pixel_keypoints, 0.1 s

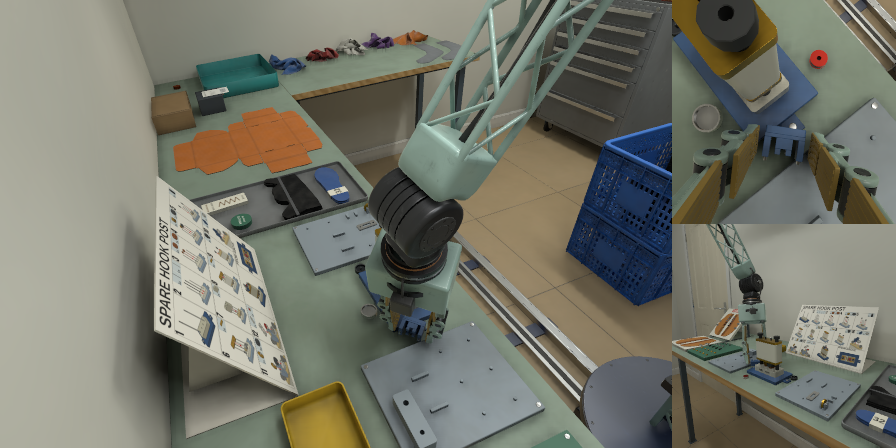R 143 187 748, 14 60 79, 91 24 -35, 58. Base. Camera 647, -8 -79 -61

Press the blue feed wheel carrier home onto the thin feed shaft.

R575603500565642491584652509 B500500500
